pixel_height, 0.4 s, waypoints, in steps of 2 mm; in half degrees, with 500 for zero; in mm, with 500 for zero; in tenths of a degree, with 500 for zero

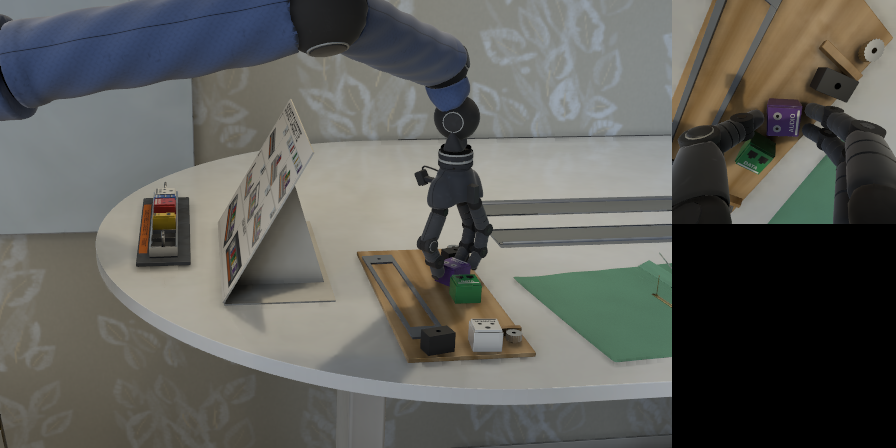R 220 632 1648, 3 100 3, 75 -5 66, 53, tips 0 -38 176, 15 37 178, -15 37 178. Base. Camera 1728, 1 32 95, 100 -2 0

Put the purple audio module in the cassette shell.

R452260548500500500489t500506500i500493500m500493500 B500500500
